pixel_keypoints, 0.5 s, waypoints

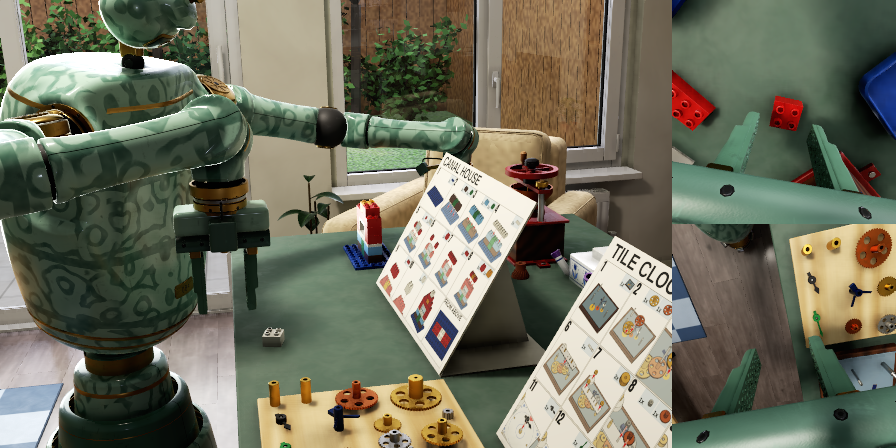R -135 95 961, 3 96 28, 98 -7 16, 48. L 270 13 1744, 3 96 29, 71 -22 67, 48. Base. Camera 560, -4 -96 -27

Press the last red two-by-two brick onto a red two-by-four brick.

R384473500 L620442504628514504610524504 B500500500
